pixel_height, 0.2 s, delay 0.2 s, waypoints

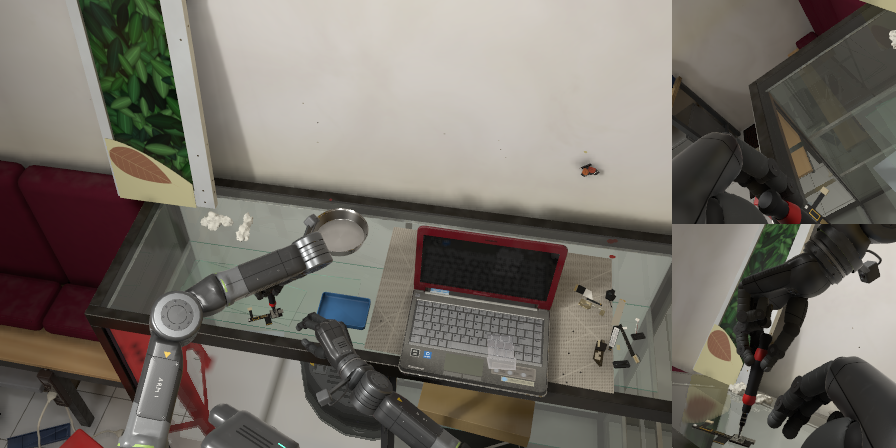R -133 1372 887, -62 57 53, -12 -74 66, 20, tips 15 29 125, 24 64 126, 6 64 125, -10 40 66, -21 39 60. L -211 1310 969, -5 100 8, 99 6 -16, 8, tips 15 -35 124, 24 -59 127, 6 -56 125, -10 -43 56, -22 -42 51. Camera 1422, -3 75 66, 100 5 0

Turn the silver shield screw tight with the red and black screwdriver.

R304334051500500500499t500500500i500499499m501500500r500500501l500500499 L269290110500501500492t505480493i496519493m500503499l500500500
